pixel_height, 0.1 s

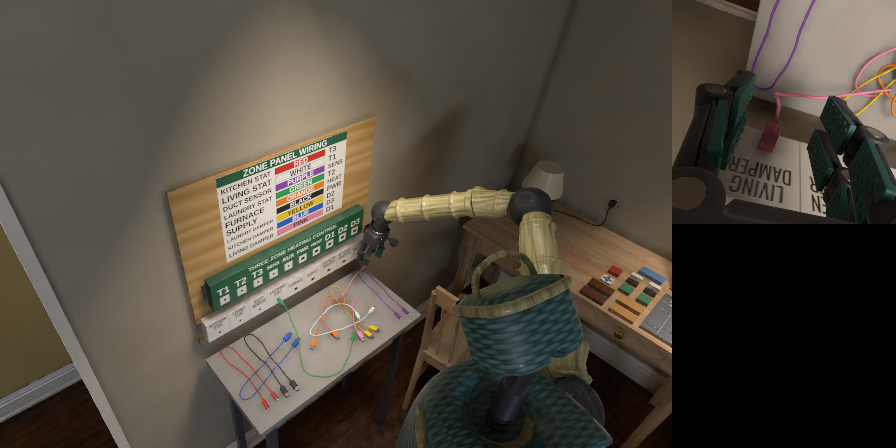R 185 1172 1274, -10 99 13, -74 1 -67, 54. Camera 1332, 3 63 78, 100 -5 0

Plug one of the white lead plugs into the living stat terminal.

R374258175500483499499
